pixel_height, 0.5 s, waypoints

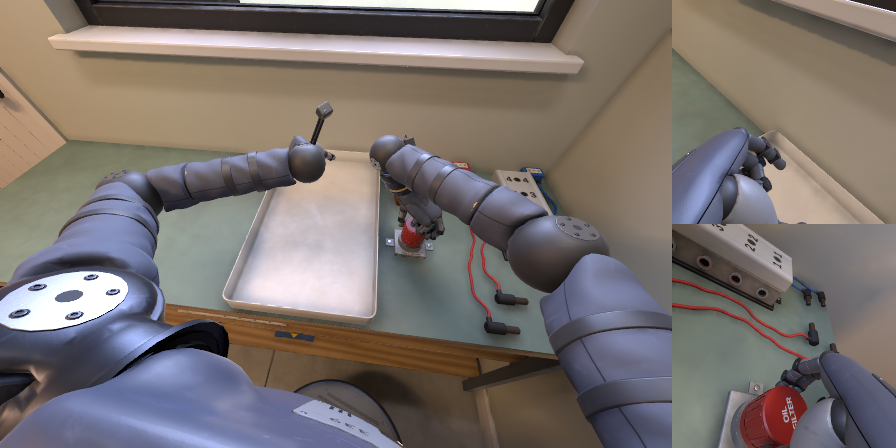R 203 500 390, 0 100 0, 88 0 -47, 54, tips 14 12 125, 25 80 125, 6 80 126, -10 42 56, -22 42 51. L -43 407 580, 47 62 63, 80 0 -60, 40, tips 15 -9 125, 15 -84 125, 6 -44 74, -10 -40 66, -21 -40 59. Base. Head 26 51. Camera 577, 0 78 63, 100 0 0

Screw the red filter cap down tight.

R415226079501428499514t501494500i500507500m500507499r500499504l501497504 L319151170500500500499i499499500m500500500r500500499l500500500 B500500500
